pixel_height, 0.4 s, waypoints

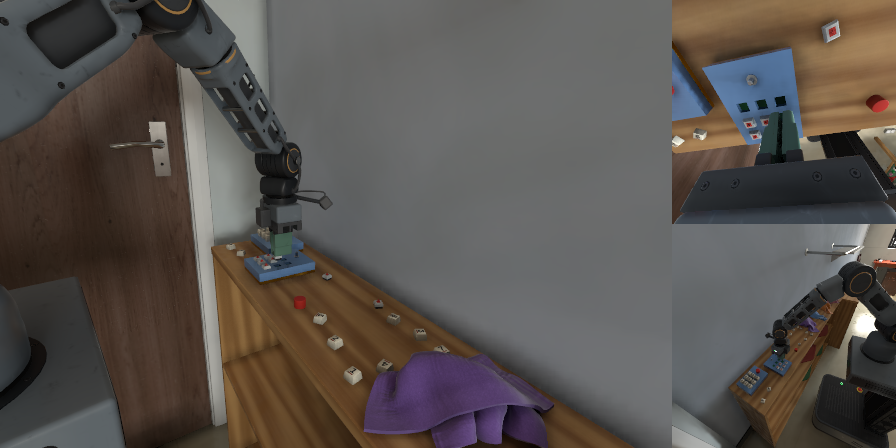R -112 255 680, 0 100 0, 54 0 -84, 3. Base. Camera 318, 1 28 96, 100 -2 0

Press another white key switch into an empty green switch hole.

R280248062500500500498 B500500500
